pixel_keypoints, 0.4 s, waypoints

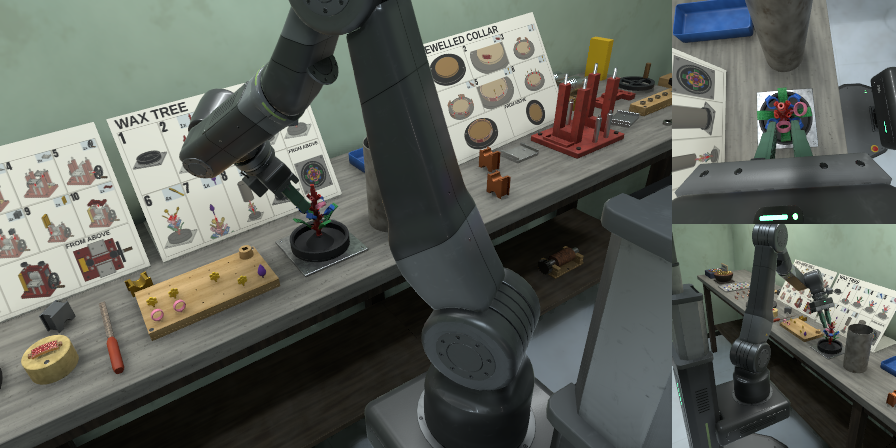R -68 -41 934, 51 54 67, 51 44 -74, 20. Base. Camera 584, -10 -83 -54

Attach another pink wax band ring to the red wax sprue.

R424406500456457506470475494 B500500500
